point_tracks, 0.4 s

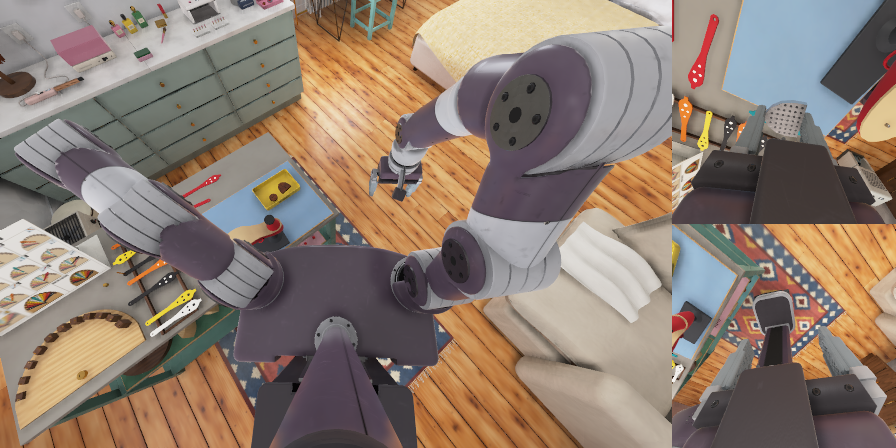R 153 -95 635, 0 36 93, 100 2 -1, 94. L -517 -6 815, -1 35 94, 82 54 -19, 50. Base. Camera 1779, 0 -36 -93
0: (400.6, 163.6, 0.523)
1: (369.0, 189.1, 0.636)
2: (409.2, 189.8, 0.635)
10: (170.5, 207.8, 0.703)
11: (199.6, 226.7, 0.808)
12: (186.0, 216.3, 0.821)
base: (0.000, 0.000, 0.000)

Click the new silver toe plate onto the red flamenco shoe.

0: (400.7, 163.6, 0.523)
1: (369.0, 189.1, 0.635)
2: (409.2, 189.9, 0.635)
10: (179.4, 213.6, 0.655)
11: (210.7, 227.2, 0.768)
12: (192.9, 227.7, 0.767)
